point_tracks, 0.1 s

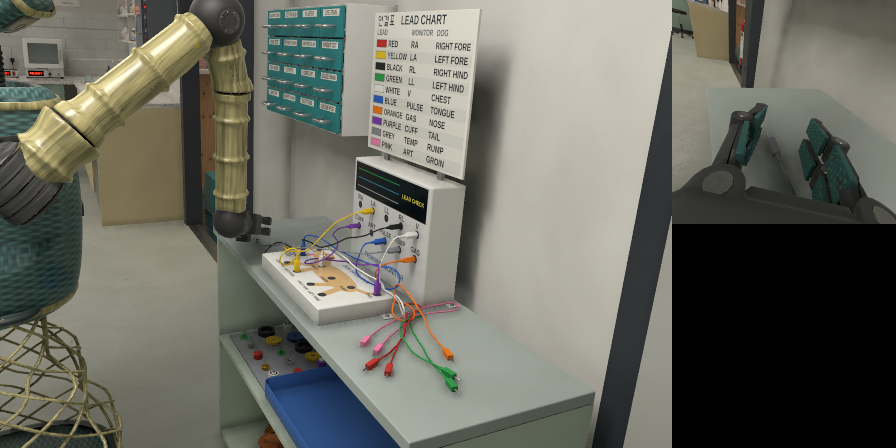R -228 5 1736, 15 5 99, 98 9 -15, 54. Base. Camera 1328, 4 -96 -29
0: (242.9, 222.8, 1.618)
1: (242.8, 223.8, 1.742)
2: (267.8, 226.1, 1.731)
base: (0.000, 0.000, 0.000)

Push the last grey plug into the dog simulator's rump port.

0: (243.1, 223.3, 1.619)
1: (246.8, 224.7, 1.741)
2: (264.0, 226.1, 1.734)
